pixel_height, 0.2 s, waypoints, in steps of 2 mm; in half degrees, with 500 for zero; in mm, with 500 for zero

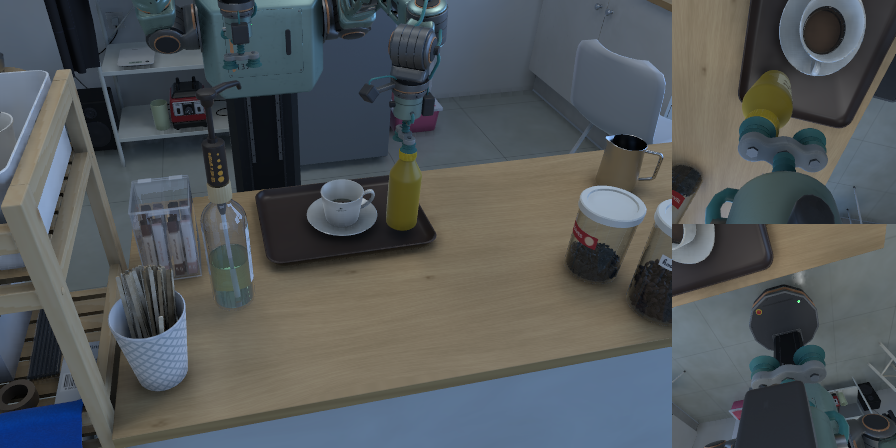R -190 464 1145, 0 100 0, -98 0 -21, 40. L 134 557 991, 0 100 0, -21 0 98, 0. Camera 1617, 0 61 80, 100 0 0

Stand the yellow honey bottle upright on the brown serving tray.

R242065577 L403146526502500500500
